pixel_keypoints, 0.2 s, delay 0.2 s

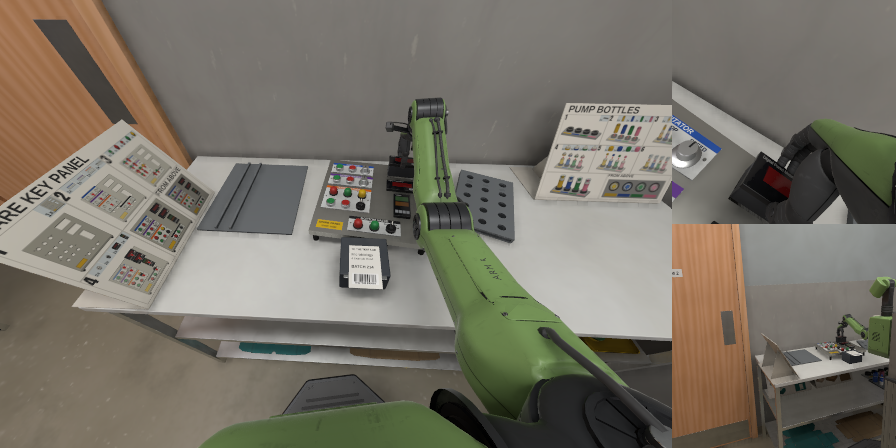R 223 -216 750, 3 64 76, 16 -76 63, 43, tips 14 18 124, 23 75 125, 6 76 125, -10 43 56. Base. Camera 549, 0 -65 -76

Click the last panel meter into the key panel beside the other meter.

R573354509565411515565399502t502521495i499490498m500490497r500500500 B500500500
